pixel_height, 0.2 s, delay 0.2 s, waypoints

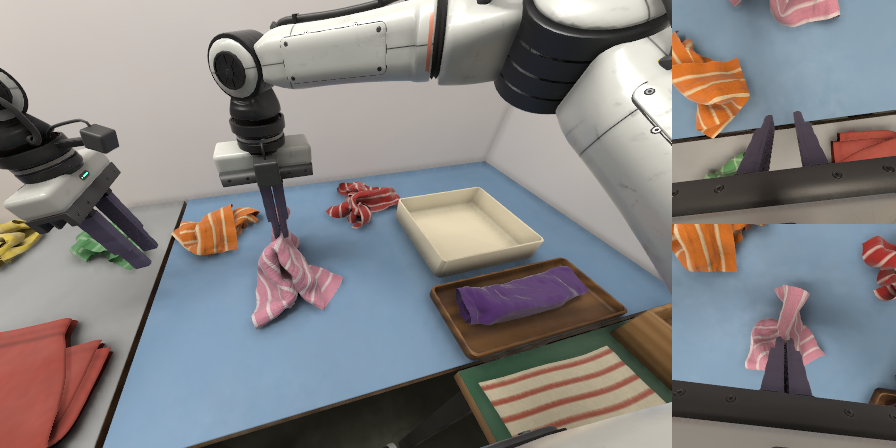R -103 309 328, 0 100 0, 96 0 26, 2. L -337 320 283, 13 99 4, 24 1 -97, 30. Base. Head -15 42. Camera 438, 0 67 74, 100 0 0

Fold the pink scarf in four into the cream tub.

R284258078499502500498 L143251118 B500500500 E496500
